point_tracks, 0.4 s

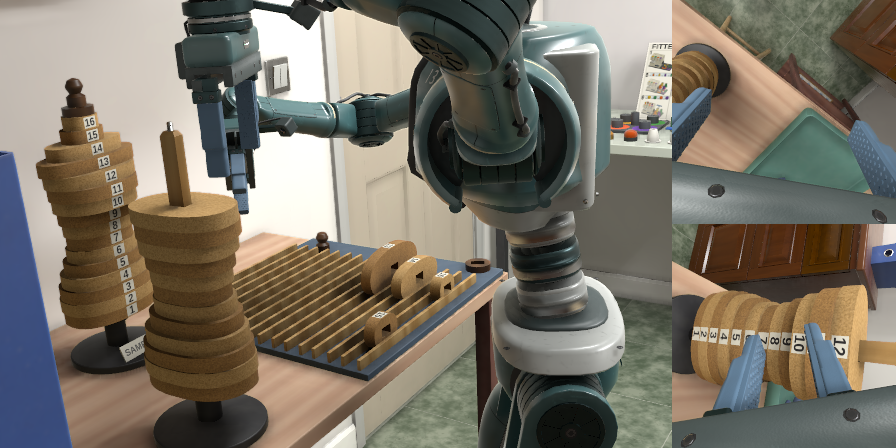R -143 -41 1258, 12 72 -69, 0 -69 -72, 33. L -104 -76 865, 8 95 31, -16 32 -94, 110. Base. Camera 654, -8 -95 -31
0: (236.2, 143.6, 1.340)
1: (240.9, 208.3, 1.277)
2: (238.0, 183.0, 1.239)
10: (220.1, 30.7, 0.828)
11: (215.6, 165.1, 0.804)
12: (249.9, 135.5, 0.926)
base: (0.000, 0.000, 0.000)

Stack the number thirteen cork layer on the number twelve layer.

0: (240.6, 154.8, 1.343)
1: (257.5, 226.6, 1.312)
2: (258.4, 209.4, 1.266)
10: (220.2, 30.6, 0.828)
11: (215.6, 164.9, 0.804)
12: (250.0, 135.4, 0.926)
